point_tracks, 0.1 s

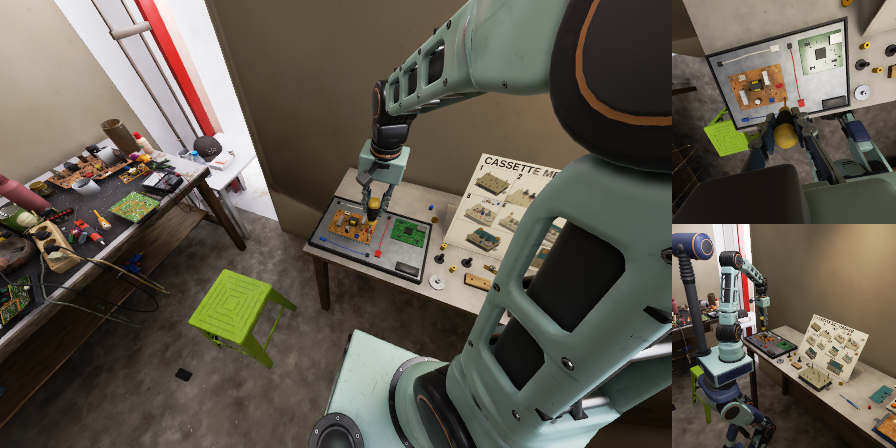R 103 -47 608, 1 57 82, 94 28 -21, 28. Base. Camera 1463, 0 -60 -80
0: (379.8, 172.5, 0.509)
1: (364.5, 203.5, 0.613)
2: (381.8, 208.2, 0.603)
base: (0.000, 0.000, 0.000)

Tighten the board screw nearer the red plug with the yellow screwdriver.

0: (379.7, 172.9, 0.512)
1: (368.1, 202.2, 0.618)
2: (378.6, 210.5, 0.601)
